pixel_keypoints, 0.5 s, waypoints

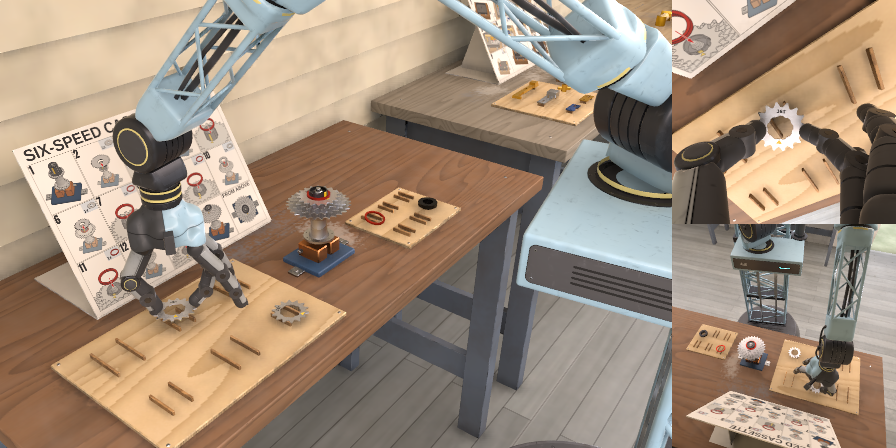R -256 119 1097, 0 87 50, 95 -15 26, 40, tips 0 -34 175, 30 94 176, 0 29 177, -30 98 175. Camera 693, 0 -87 -50

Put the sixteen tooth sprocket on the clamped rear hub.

R353458503346561503374552502t500507498i500500500m500489497r500498501
